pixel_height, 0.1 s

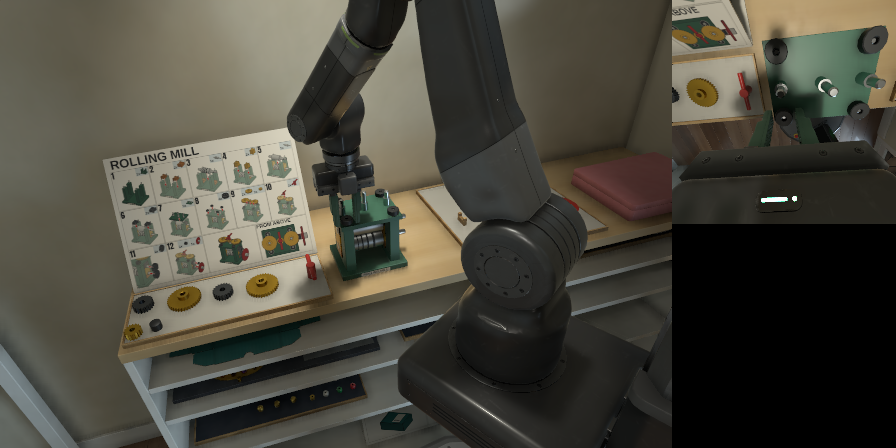R -21 480 742, 0 100 0, 97 1 23, 31. Camera 629, -5 55 83, 100 9 0

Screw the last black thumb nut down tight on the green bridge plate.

R345216150501442500500
